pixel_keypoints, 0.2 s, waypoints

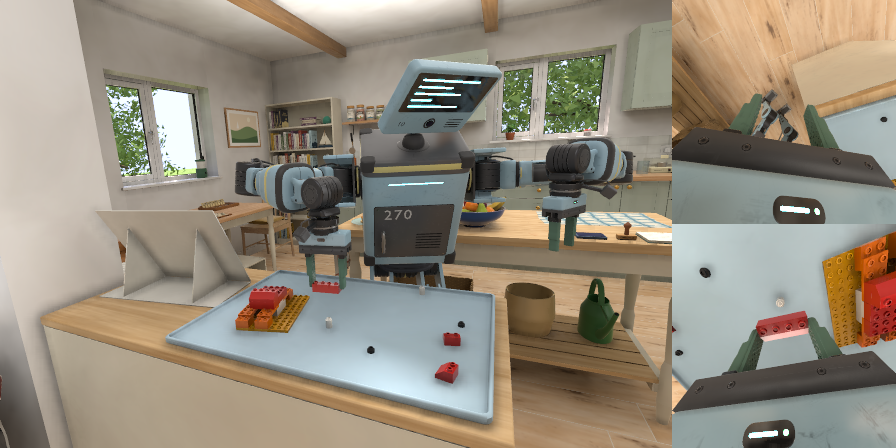R -20 134 804, 5 98 20, -95 -1 32, 63. L 562 49 866, 6 98 20, -85 15 -50, 60. Base. Camera 407, -5 -98 -21

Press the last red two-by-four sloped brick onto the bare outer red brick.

R466504546484577551456574542 L726456500714532500731523500 B500500500
